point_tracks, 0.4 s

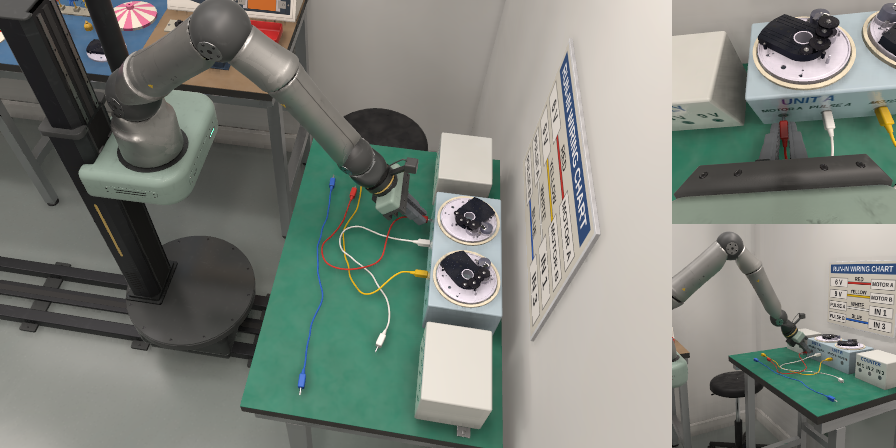R 186 -18 1266, 67 53 51, -16 78 -60, 12. Camera 1042, 0 -61 -79
0: (385.0, 184.0, 1.204)
1: (419.3, 209.4, 1.275)
2: (418.3, 220.4, 1.256)

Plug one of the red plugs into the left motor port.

0: (390.3, 185.2, 1.204)
1: (424.2, 212.5, 1.271)
2: (423.6, 219.5, 1.259)
